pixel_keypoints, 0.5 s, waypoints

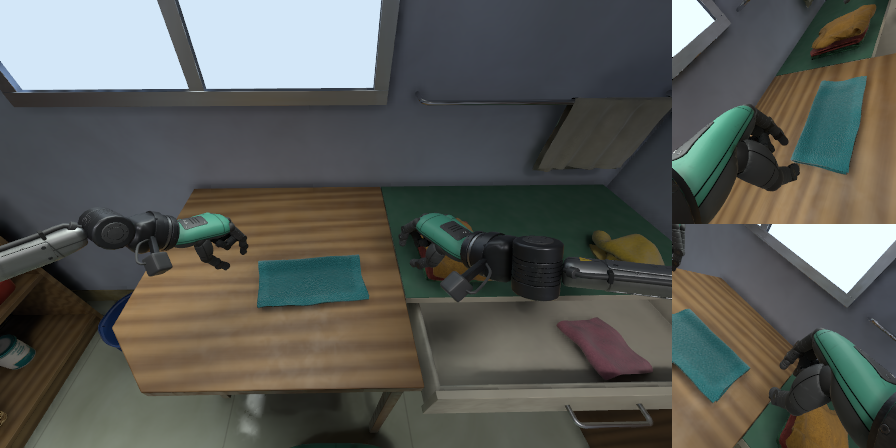R 144 54 527, -24 44 86, -40 -86 33, 17, tips 15 24 124, 15 69 125, 7 44 74, -10 40 66, -21 40 59. L -215 69 564, 17 63 75, -67 64 -39, 17, tips 16 -24 125, 15 -69 126, 6 -44 74, -10 -40 66, -21 -39 59. Base. Head 0 41. Camera 1374, 0 -71 -70

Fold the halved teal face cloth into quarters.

R610495494579551493568522497t500501500i500500500m500500499r500500499l500500500 L367488501389555496406534501t499501500i500498501m500500499r500500500l500500500 B500500500 E500500
